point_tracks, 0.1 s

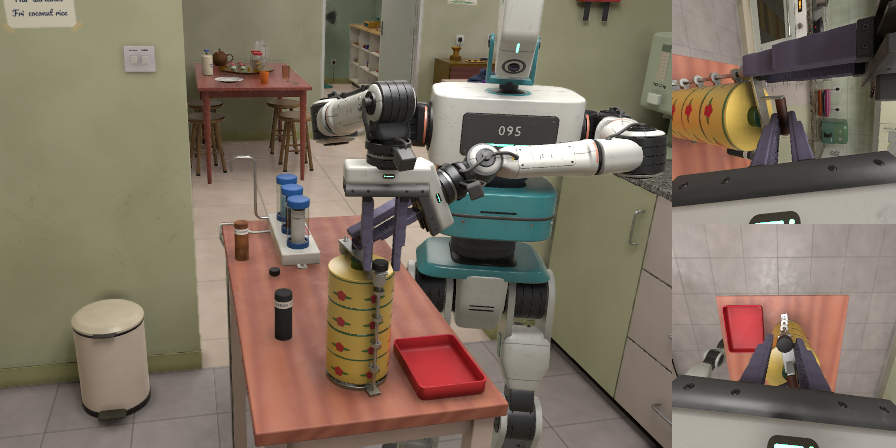R 73 61 1049, -3 93 36, -100 0 -7, 36. L 38 22 1109, -85 49 -17, -37 -80 -48, 15. Base. Camera 682, 3 -93 -36
0: (384.4, 190.3, 1.005)
1: (397.3, 260.8, 1.051)
2: (363.2, 260.8, 1.047)
10: (415.7, 201.6, 1.129)
11: (353.7, 227.9, 1.101)
12: (360.9, 243.9, 1.117)
base: (0.000, 0.000, 0.000)

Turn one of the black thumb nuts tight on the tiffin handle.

0: (384.2, 190.3, 1.005)
1: (394.0, 257.7, 1.062)
2: (365.6, 264.2, 1.035)
10: (415.6, 201.7, 1.129)
11: (354.0, 228.9, 1.102)
12: (360.2, 242.7, 1.116)
